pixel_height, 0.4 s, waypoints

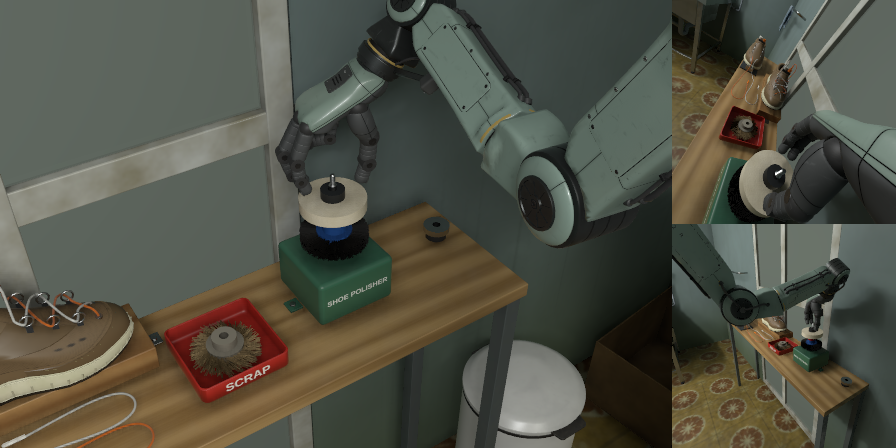R -16 614 908, 0 100 0, -98 0 -20, 63, tips 20 15 148, 30 97 150, 9 97 150, -13 49 77. Camera 827, -1 61 79, 100 2 0

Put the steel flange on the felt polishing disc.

R352143253500509500502t500499500i500501500m500501500r500499502
